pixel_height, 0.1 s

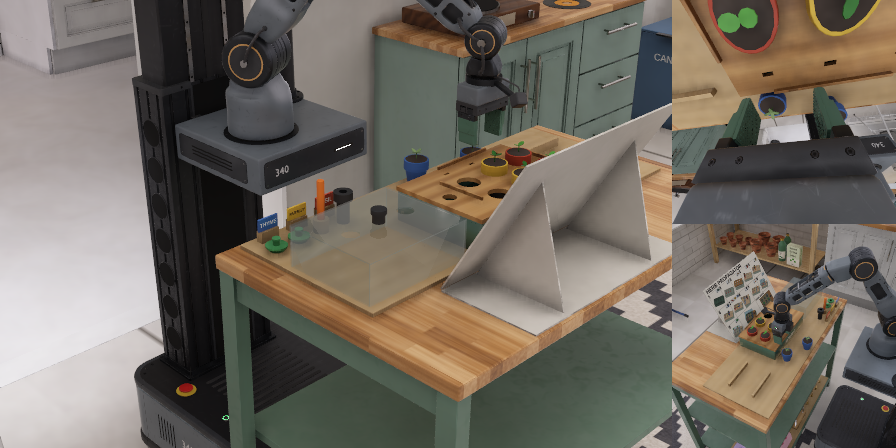R 275 715 1890, 0 100 0, -73 0 -69, 66. Camera 833, 0 43 90, 100 1 0

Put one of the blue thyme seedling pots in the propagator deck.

R475131106500500500500
